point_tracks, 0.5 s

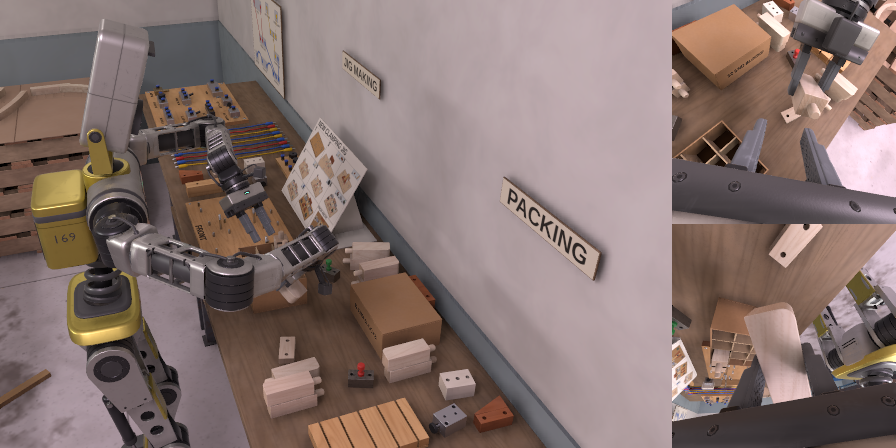R -124 135 1571, -44 46 77, -61 48 -63, 40. L -181 24 1615, 48 87 0, -62 34 -70, 40. Base. Camera 1136, 0 -85 -53
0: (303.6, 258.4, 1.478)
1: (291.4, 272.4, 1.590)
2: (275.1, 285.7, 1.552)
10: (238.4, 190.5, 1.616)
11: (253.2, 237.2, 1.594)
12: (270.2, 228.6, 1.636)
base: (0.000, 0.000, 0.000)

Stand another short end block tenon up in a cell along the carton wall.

0: (303.8, 253.9, 1.486)
1: (289.1, 266.6, 1.595)
2: (273.9, 275.2, 1.565)
10: (233.4, 192.1, 1.601)
11: (249.3, 238.2, 1.573)
12: (268.2, 228.6, 1.610)
